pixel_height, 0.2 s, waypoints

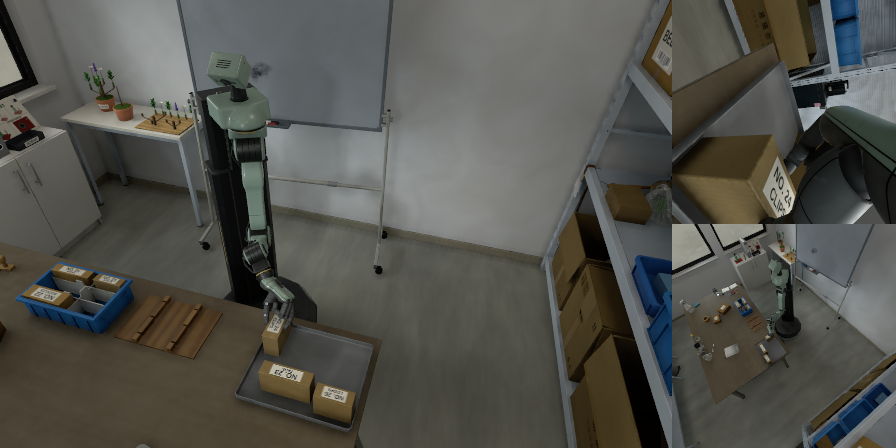R -193 1222 973, -17 78 -60, 96 0 -27, 35, tips 20 17 149, 20 89 150, 8 52 79, -13 49 71. Base. Camera 1334, 1 62 79, 100 -2 0

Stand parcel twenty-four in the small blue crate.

R276321111500500500486t501516498i502484497m500501497r500501497 B500500500
